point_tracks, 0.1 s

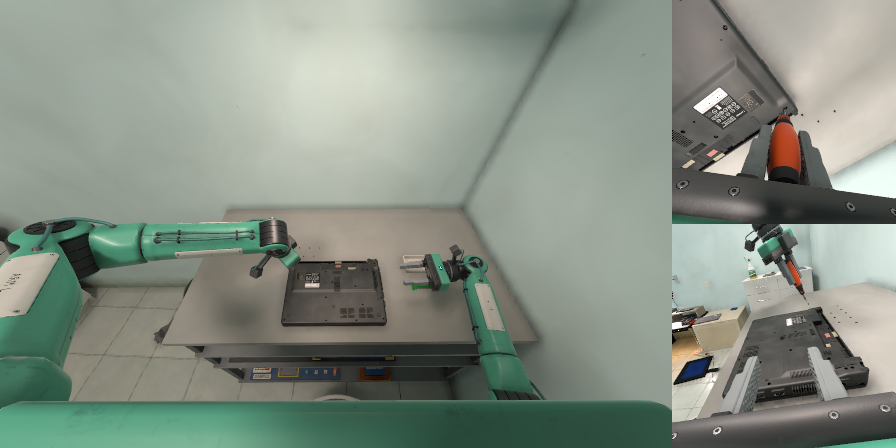R 227 163 732, -99 9 8, -1 -72 69, 50. L -161 115 744, -3 40 92, -71 -65 26, 26. Base. Head 0 46. Camera 759, 0 -69 -72
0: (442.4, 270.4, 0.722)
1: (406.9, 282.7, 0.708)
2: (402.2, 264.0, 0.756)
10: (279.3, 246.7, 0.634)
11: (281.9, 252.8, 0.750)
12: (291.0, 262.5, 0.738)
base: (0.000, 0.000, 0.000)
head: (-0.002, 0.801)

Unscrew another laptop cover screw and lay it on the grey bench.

0: (442.3, 270.5, 0.722)
1: (406.9, 282.8, 0.708)
2: (402.1, 264.0, 0.756)
10: (270.6, 241.9, 0.659)
11: (278.6, 247.8, 0.776)
12: (280.2, 253.1, 0.770)
